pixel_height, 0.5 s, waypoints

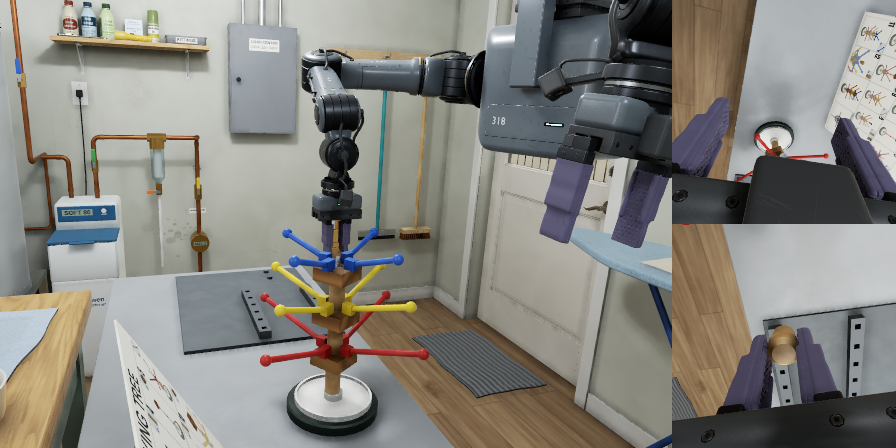R 10 318 1031, 0 100 0, -93 0 -37, 25. L 257 116 476, -15 99 1, -90 -13 -41, 94. Base. Camera 550, 1 24 97, 100 -4 0

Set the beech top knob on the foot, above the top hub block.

R336237289500437500475 L594229434501500501500 B500500500
